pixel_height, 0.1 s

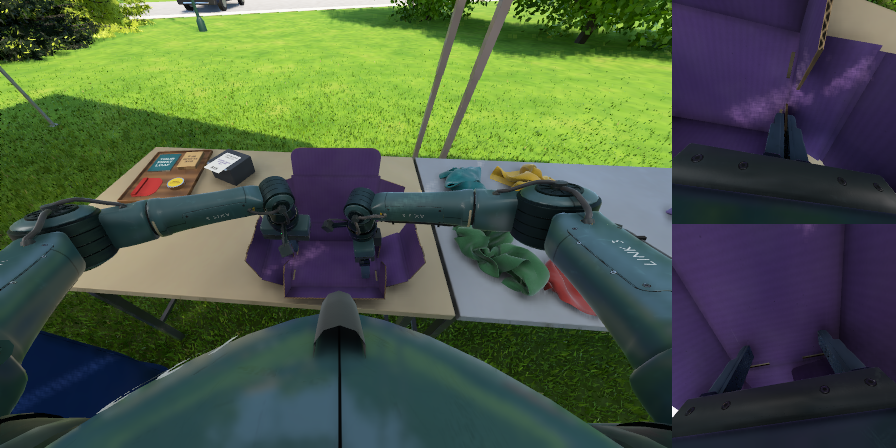R 79 536 344, 13 99 0, -1 0 100, 88. L -118 506 364, 1 99 11, -100 0 4, 3. Base. Head 1 49. Camera 552, 0 75 66, 100 0 0

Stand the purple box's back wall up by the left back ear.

R364262000500502498501 L294249031495502501501 B500500500
